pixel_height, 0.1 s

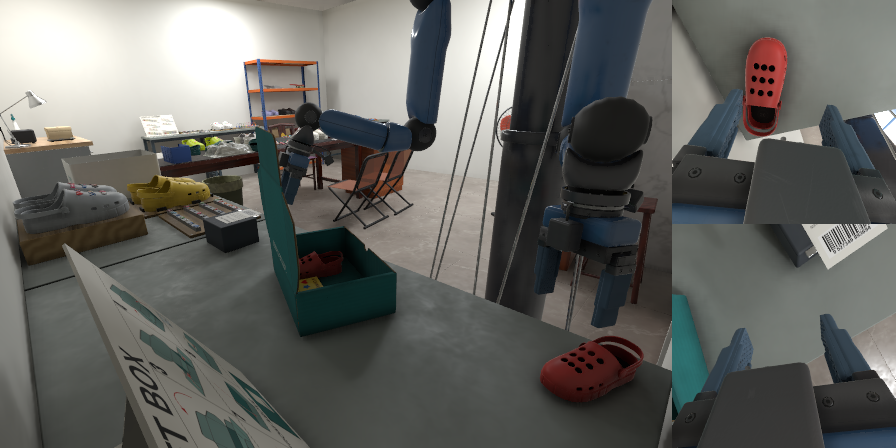R -153 252 935, -35 93 -13, -33 0 94, 71. L 310 273 406, -4 100 -7, -26 6 96, 80. Base. Camera 387, -2 34 94, 100 4 0

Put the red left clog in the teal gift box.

R284195135 L594324089500500497500 B500500500
